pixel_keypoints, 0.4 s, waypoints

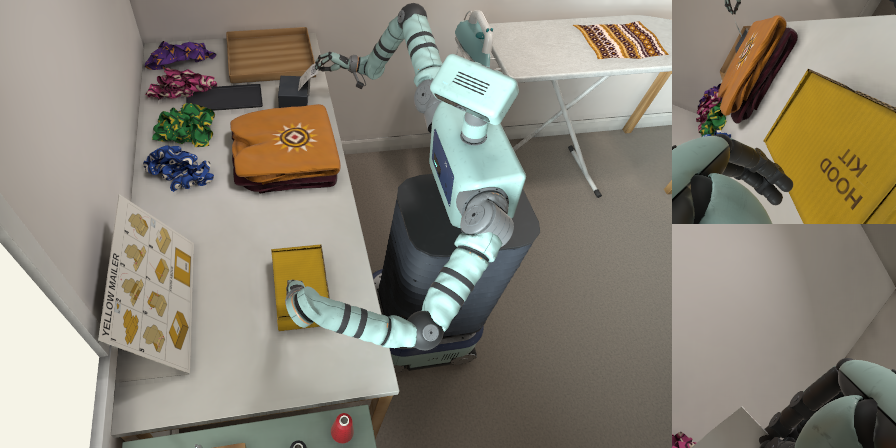R -66 -575 1902, -89 26 39, -46 -53 -71, 0, tips 13 34 103, 17 41 105, 2 41 104. L -113 209 1365, -25 57 78, 14 82 -56, 45, tips 13 -12 105, 17 -70 105, 4 -69 105. Base. Camera 1368, 4 -59 -81

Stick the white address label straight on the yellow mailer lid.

R505238460477262460474256460t503523488i499481489m502491495 L466584500458628504455604497t500487498i500512499m500507499 B500500500
